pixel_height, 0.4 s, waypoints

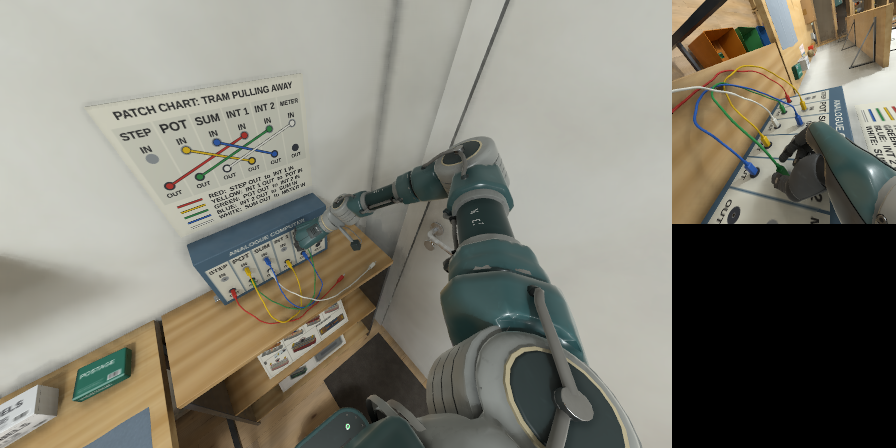R -104 600 486, -30 85 42, -81 0 -59, 7, tips 15 31 124, 16 63 125, 7 43 73, -10 40 65, -21 39 59. Base. Camera 735, 0 71 70, 100 0 0

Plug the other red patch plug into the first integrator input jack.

R304240164500500500501t500499500i500500500m500500501r500500502l500500500 B500500500
